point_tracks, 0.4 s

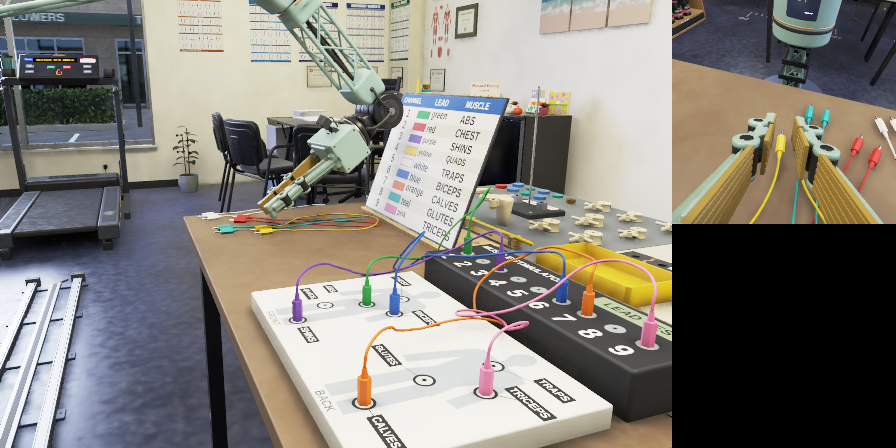R -139 -44 1241, -72 66 -24, -48 -21 85, 24. Base. Camera 1117, 0 -97 -25
0: (311.6, 168.6, 1.270)
1: (276.1, 204.8, 1.223)
2: (268.5, 201.3, 1.260)
base: (0.000, 0.000, 0.000)

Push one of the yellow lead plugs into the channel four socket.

0: (311.9, 171.9, 1.271)
1: (275.8, 208.0, 1.225)
2: (268.8, 204.4, 1.260)
